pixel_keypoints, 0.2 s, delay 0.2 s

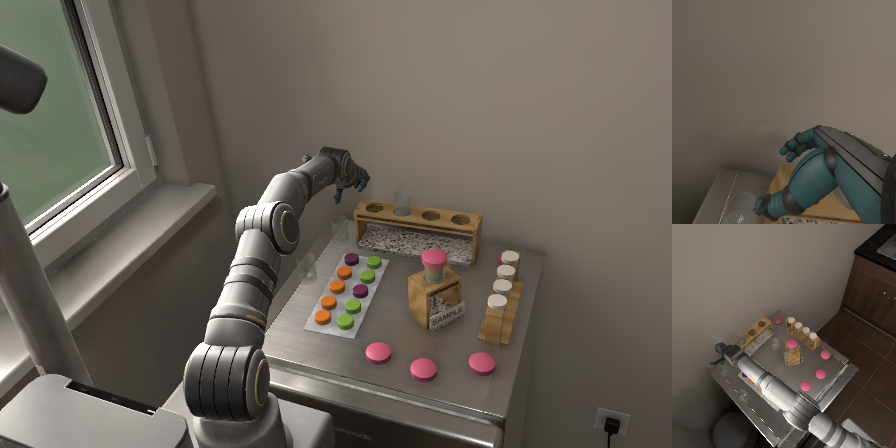R 29 -76 1503, -16 59 79, 70 -50 52, 57, tips 13 4 105, 18 74 105, 4 74 105. Base. Camera 906, -8 -83 -55

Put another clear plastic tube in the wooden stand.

R511429528493492521512464527t500500500i500500500m500500500 B500500500
